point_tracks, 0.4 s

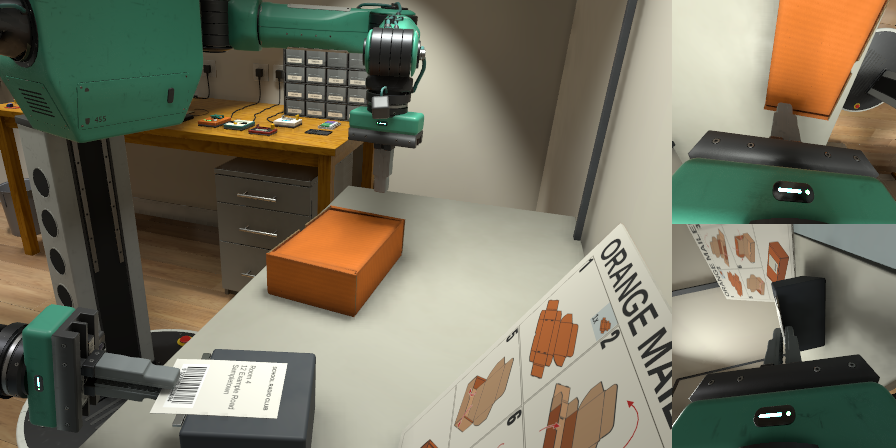R -165 153 488, 99 17 4, -17 91 39, 5. L 76 -66 849, -4 92 39, -92 -18 34, 0. Base. Camera 1213, 3 -92 -39
0: (38.0, 363.0, 0.484)
1: (164.2, 372.3, 0.484)
2: (163.2, 392.7, 0.493)
10: (386.2, 111.0, 0.802)
11: (375.0, 182.3, 0.852)
12: (386.4, 184.2, 0.846)
base: (0.000, 0.000, 0.000)

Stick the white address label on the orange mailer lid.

0: (38.5, 362.3, 0.485)
1: (164.4, 373.9, 0.485)
2: (163.6, 390.3, 0.493)
10: (386.2, 111.0, 0.802)
11: (375.0, 182.3, 0.853)
12: (386.4, 184.2, 0.846)
